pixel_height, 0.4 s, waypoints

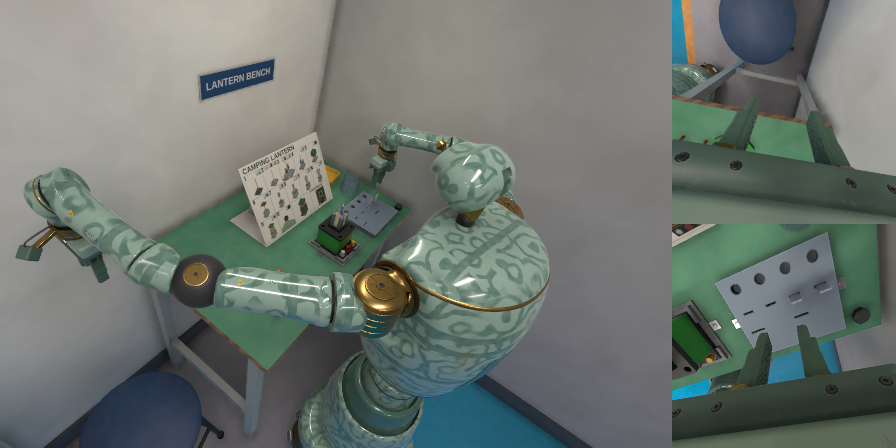R 317 751 1084, 1 100 -1, 68 0 73, 30. L -397 668 467, 0 100 0, -82 0 58, 54. Base. Camera 923, 14 67 73, 98 -20 0

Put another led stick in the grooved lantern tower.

R373193096500485501500 L092267255 B500500500
